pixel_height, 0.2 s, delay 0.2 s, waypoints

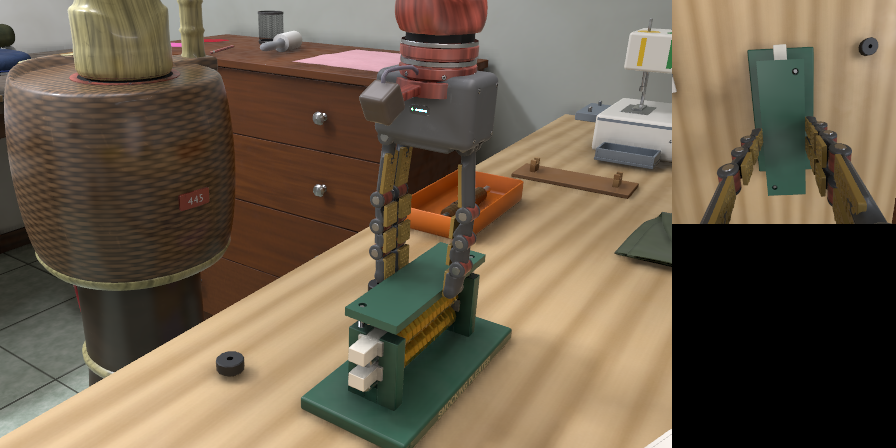R 83 265 549, -1 100 0, -81 -1 59, 51. Camera 383, 0 38 93, 100 -1 0

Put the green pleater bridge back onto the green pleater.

R421268113501500499491
